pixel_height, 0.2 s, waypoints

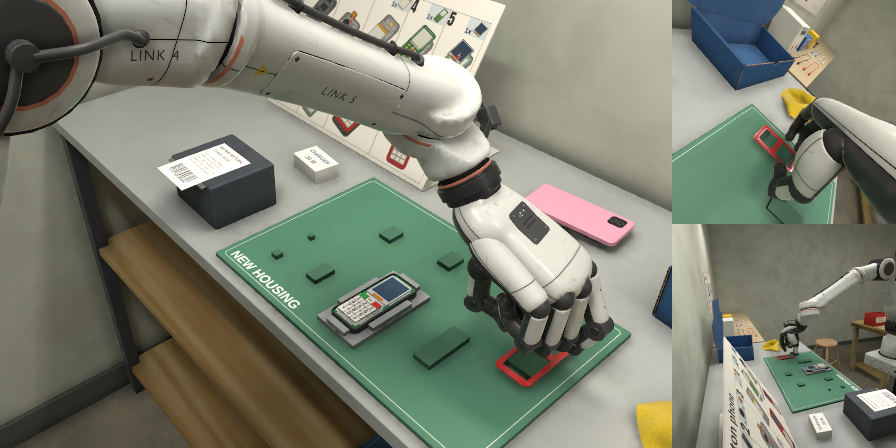R 213 564 545, 1 100 0, 80 -1 -61, 27, tips 24 33 155, 23 101 156, 9 62 105, -14 57 94, -30 55 84. Camera 602, 0 60 80, 100 1 0

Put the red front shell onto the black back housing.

R539344028499518499499t499500500i500500500m500500500r500500499l500500500
